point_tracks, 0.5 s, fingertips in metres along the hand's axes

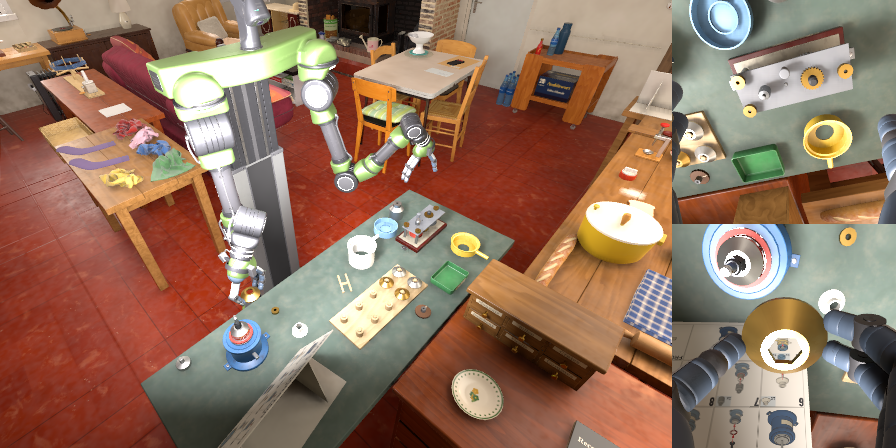R -254 203 1034, 4 75 66, 49 -59 64, 51, tips 0 -35 145, 12 34 146, -12 33 146. L 349 -211 1449, 3 75 66, 91 -29 29, 126, tips 0 75 145, 12 -74 147, -12 -74 147. Base. Camera 1875, -3 -75 -66
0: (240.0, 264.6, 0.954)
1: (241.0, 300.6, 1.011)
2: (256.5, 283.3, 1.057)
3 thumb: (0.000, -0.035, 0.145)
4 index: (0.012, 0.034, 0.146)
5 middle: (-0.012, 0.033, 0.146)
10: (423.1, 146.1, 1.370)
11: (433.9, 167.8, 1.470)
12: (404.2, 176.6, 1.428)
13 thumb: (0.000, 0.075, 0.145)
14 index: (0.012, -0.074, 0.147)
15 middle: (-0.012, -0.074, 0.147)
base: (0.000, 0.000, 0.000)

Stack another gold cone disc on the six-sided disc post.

0: (223.1, 286.9, 0.976)
1: (223.9, 317.2, 1.042)
2: (241.1, 307.1, 1.067)
3 thumb: (0.000, -0.030, 0.145)
4 index: (0.012, 0.030, 0.146)
5 middle: (-0.012, 0.031, 0.146)
10: (423.1, 146.2, 1.370)
11: (433.9, 167.8, 1.470)
12: (404.2, 176.6, 1.428)
